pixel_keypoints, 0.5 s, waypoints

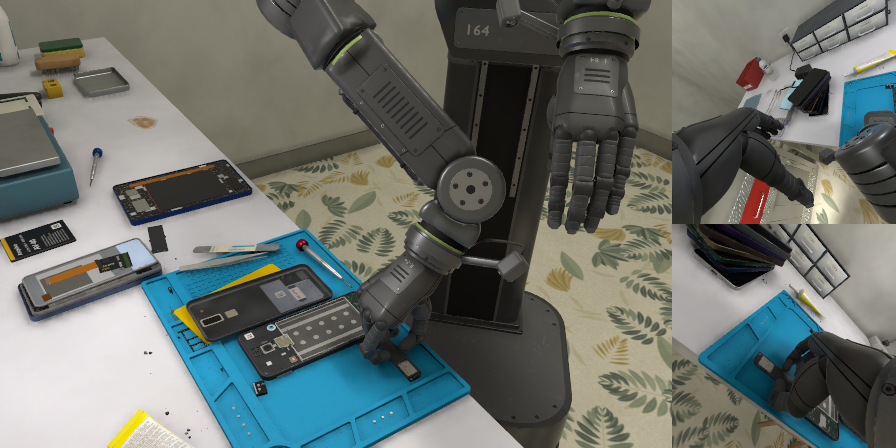R 62 145 689, -1 83 55, -85 28 -44, 7, tips 15 25 90, 15 51 92, 6 37 54, -8 33 50, -18 33 45. L 199 -31 561, 0 83 55, 23 -54 81, 81, tips 13 10 103, 18 -89 104, 3 -90 105, -11 -90 102, -24 -88 86. Camera 502, 0 -83 -55

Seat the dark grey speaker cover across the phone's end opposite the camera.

R542495538544622531529632536t501507497i502493496m500501498r499502497l500502498 L750250500716409500723490500
